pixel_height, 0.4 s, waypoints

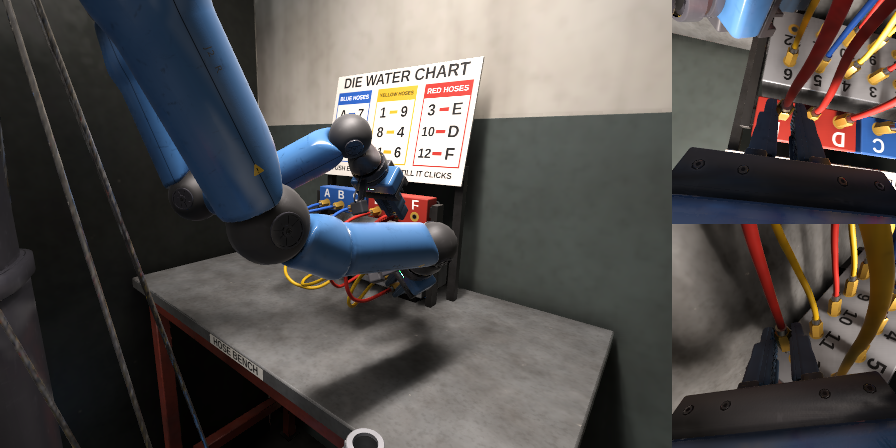R 137 318 766, -15 66 74, -50 -70 51, 18. L 132 146 771, 48 69 54, -76 1 65, 18. Base. Camera 384, 0 22 97, 100 -1 0

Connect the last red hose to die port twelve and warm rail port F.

R396282066502496500482 L400214227499503502482 B500500500
